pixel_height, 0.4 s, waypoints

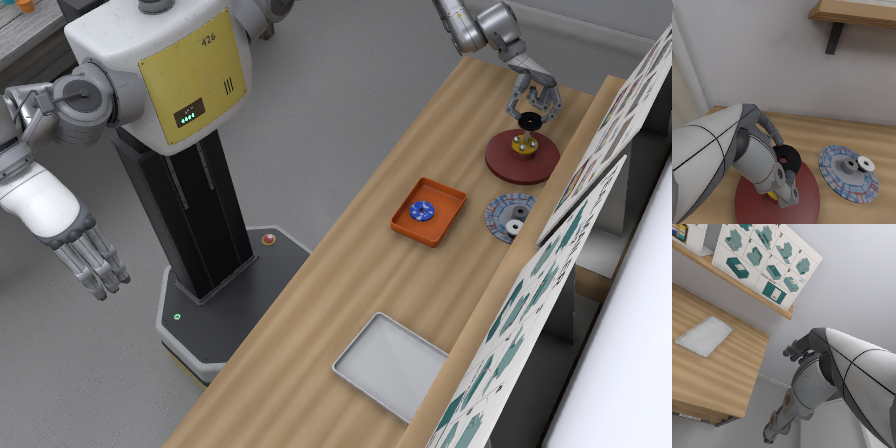R -379 691 512, 0 100 0, 73 0 -68, 104, tips 9 -10 133, 25 112 135, 7 113 135, -11 113 131. L 371 1055 1110, -16 78 -61, -98 -3 22, 28, tips 15 -20 123, 17 -79 124, 7 -49 68, -12 -46 60. Base. Camera 1187, -6 78 62, 100 7 0

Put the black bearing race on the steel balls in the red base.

R090253496500500500500 L529124116500500500485t501486497i502514495m500500500r500500500 B500500500
